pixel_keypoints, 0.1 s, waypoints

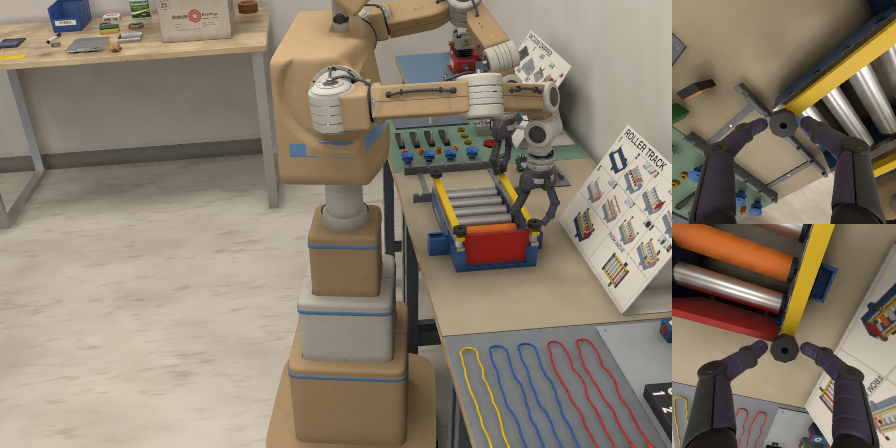R 469 -5 1705, 5 86 50, 95 -20 24, 38, tips 0 -27 146, 0 27 146. L 450 -159 1969, 5 86 50, -56 44 -70, 38, tips 0 28 146, 0 -27 147. Base. Camera 995, -5 -86 -50

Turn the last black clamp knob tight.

R701428500693503493699488506t500500500i500500500 L665351500666420496660405504t500500500i500500500 B500500500
